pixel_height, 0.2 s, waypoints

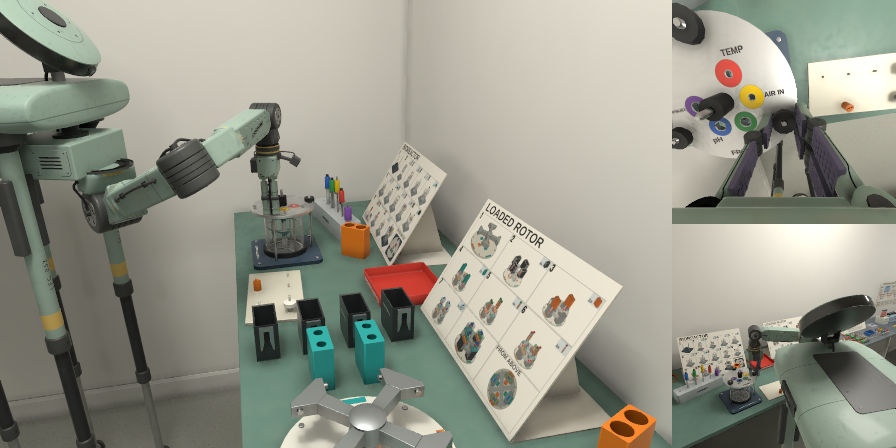R -189 446 1294, 0 100 0, 1 0 -100, 27. Base. Camera 624, -1 36 93, 100 3 0

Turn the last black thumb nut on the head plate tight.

R271205178500563499491 B500500500
